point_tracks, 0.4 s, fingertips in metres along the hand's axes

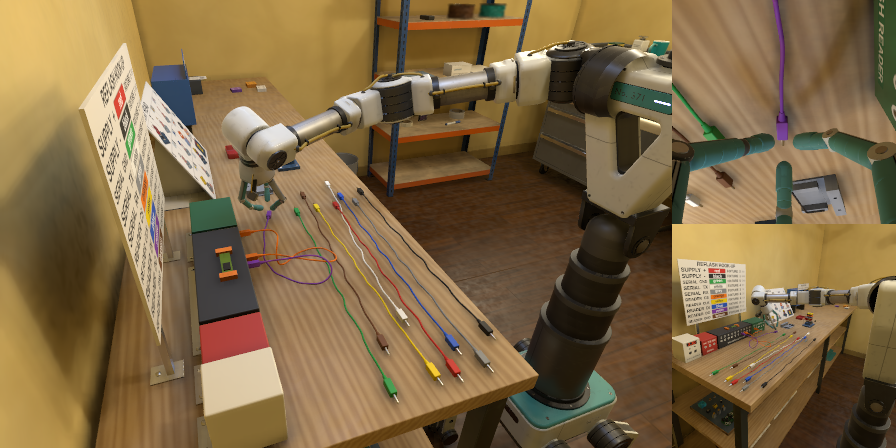R -185 -53 1080, -1 47 88, -87 -44 23, 20, tips 0 -17 199, 14 8 199, -14 8 199. Base. Camera 567, 0 -85 -53
0: (258.6, 177.7, 0.974)
1: (272.0, 206.5, 1.075)
2: (259.5, 199.9, 1.084)
3 thumb: (0.000, -0.017, 0.199)
4 index: (0.014, 0.008, 0.199)
5 middle: (-0.014, 0.008, 0.199)
base: (0.000, 0.000, 0.000)

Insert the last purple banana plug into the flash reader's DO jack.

0: (259.0, 179.1, 0.976)
1: (272.2, 207.7, 1.078)
2: (259.7, 201.2, 1.087)
